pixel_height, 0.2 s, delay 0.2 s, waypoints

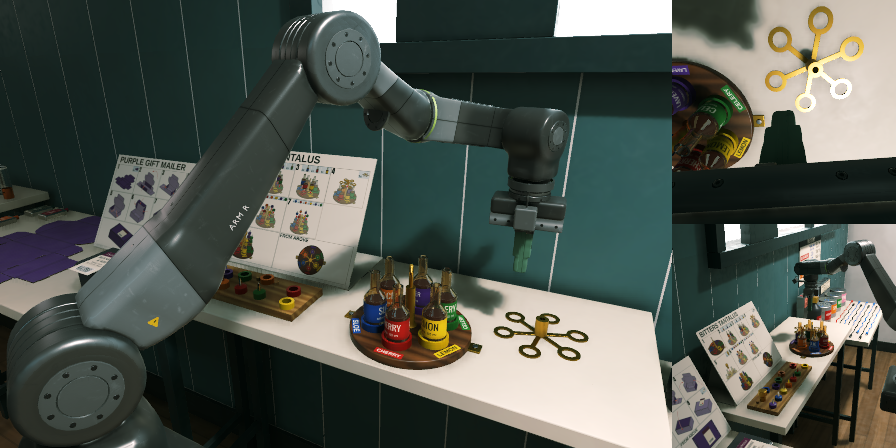R 309 348 718, 0 100 0, 90 0 -44, 0. Base. Camera 494, -1 35 94, 100 2 0

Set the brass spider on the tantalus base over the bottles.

R540286099500500500538 B501500500
